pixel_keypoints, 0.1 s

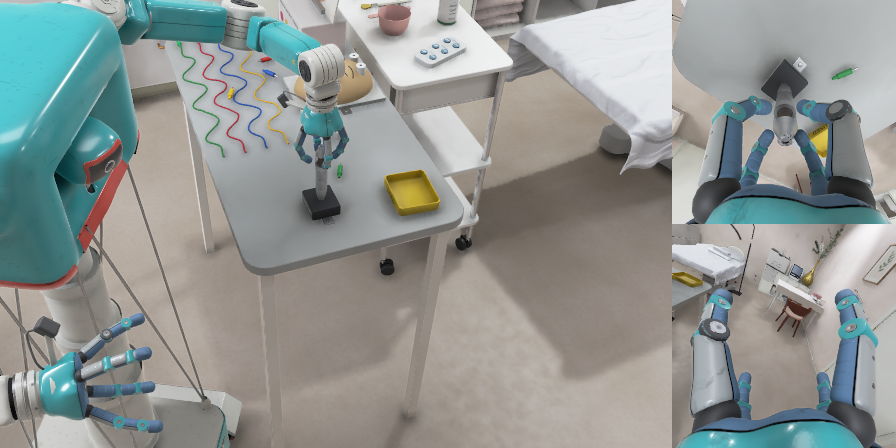R -248 192 961, 95 -15 28, 27 87 -42, 126, tips 0 -73 123, 72 0 123, 0 72 123, -72 0 123. L -29 -139 1511, -1 71 71, -28 -68 68, 40, tips 0 27 123, 27 0 123, 0 -26 123, -27 0 123. Base. Camera 1961, 2 -71 -70

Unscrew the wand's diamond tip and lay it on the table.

R213748500 L485325500481383502489413499t500500500i501500501m500500500r500500500 B500500500
